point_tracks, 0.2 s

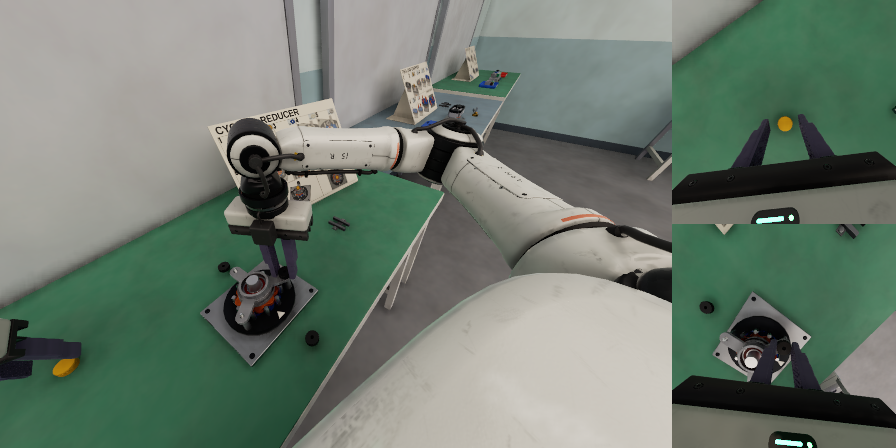R -107 95 461, 0 74 67, 99 8 -9, 26. L -484 227 375, -16 49 86, 89 -30 34, 53. Base. Camera 464, 0 -74 -67
0: (272.5, 226.5, 0.381)
1: (272.4, 268.1, 0.463)
2: (294.2, 270.4, 0.459)
10: (-47.0, 361.7, 0.272)
11: (74.3, 348.1, 0.388)
12: (16.3, 370.2, 0.363)
base: (0.000, 0.000, 0.000)

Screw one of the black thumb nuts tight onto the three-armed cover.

0: (272.6, 226.5, 0.381)
1: (272.4, 263.4, 0.473)
2: (295.6, 275.5, 0.450)
10: (-46.9, 361.9, 0.272)
11: (74.3, 348.3, 0.388)
12: (16.4, 370.3, 0.363)
